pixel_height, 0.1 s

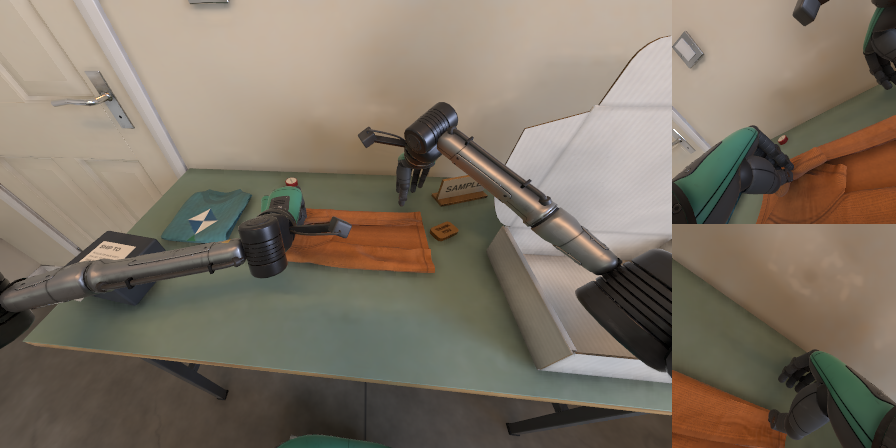R 152 369 467, 0 100 -7, 20 7 98, 40, tips 15 19 124, 21 75 126, 4 75 126, -13 74 122, -28 77 109. L -85 363 382, 6 89 46, 11 45 -89, 0, tips 14 -42 125, 20 -53 126, 2 -49 125, -12 -47 122, -28 -49 109. Base. Head 7 33. Camera 425, -2 71 71, 100 2 0

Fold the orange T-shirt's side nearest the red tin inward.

R401193056500500500500t500500500i500500500m500501500r500500500l500500500 L300217062500500500500t506464480i499523490m503510495r500500500l500500500
